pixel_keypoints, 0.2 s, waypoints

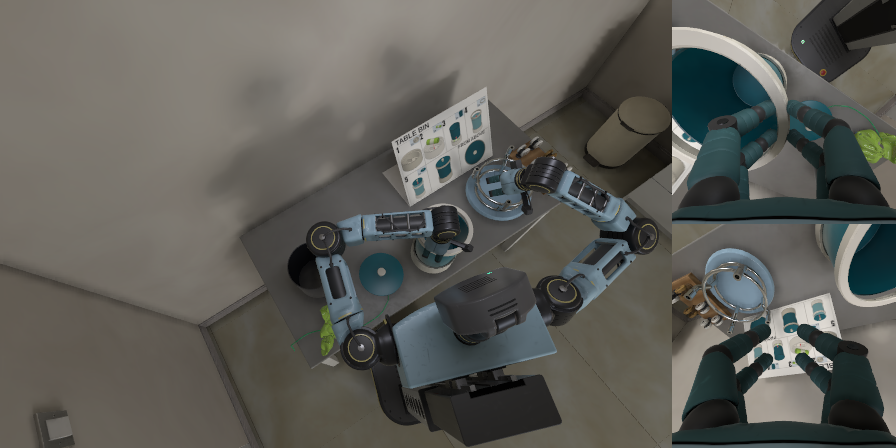R 479 -115 1045, -1 -2 100, -97 23 -1, 26, tips 19 -21 131, 19 21 131, -19 21 131, -19 -21 131. L 304 79 1098, 14 38 92, -46 85 -28, 7, tips 19 9 131, 19 -15 131, -19 -14 131, -19 10 130. Base. Camera 1313, -9 -39 -91

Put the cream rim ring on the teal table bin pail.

R684433500672436500654442500t500500500i500501500m500500500r500500500 L601519508596542508598535506t499483492i500527486m500524488r500480490 B500500500
